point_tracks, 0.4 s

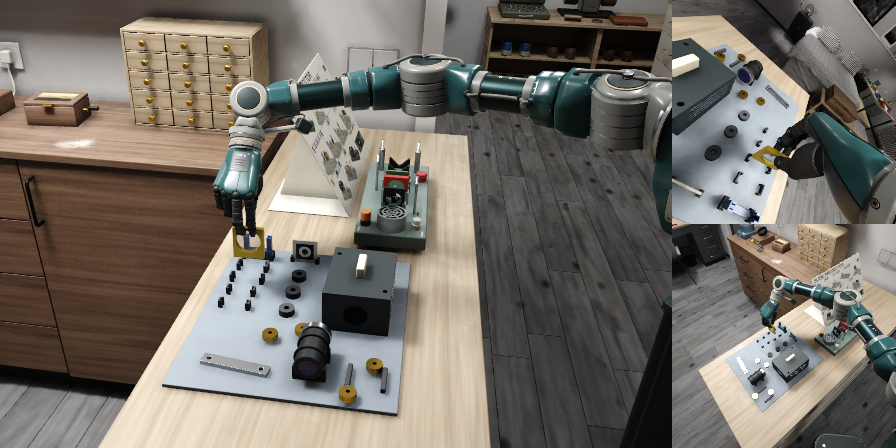R -160 4 1152, -3 88 48, -13 47 -87, 2, tips 15 39 125, 25 56 126, 6 57 125, -10 41 57, -22 41 52. Base. Camera 695, 2 -87 -49
0: (245.1, 164.7, 1.094)
1: (249.0, 222.4, 1.162)
2: (245.9, 228.2, 1.142)
3: (0.015, 0.039, 0.125)
4: (0.025, 0.056, 0.126)
5: (0.006, 0.057, 0.125)
6: (-0.010, 0.041, 0.057)
7: (-0.022, 0.041, 0.052)
base: (0.000, 0.000, 0.000)

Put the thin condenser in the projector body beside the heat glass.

0: (268.3, 137.4, 1.107)
1: (270.4, 196.2, 1.173)
2: (268.6, 201.0, 1.156)
3: (0.018, 0.063, 0.115)
4: (0.022, 0.043, 0.122)
5: (0.005, 0.047, 0.120)
6: (-0.010, 0.042, 0.056)
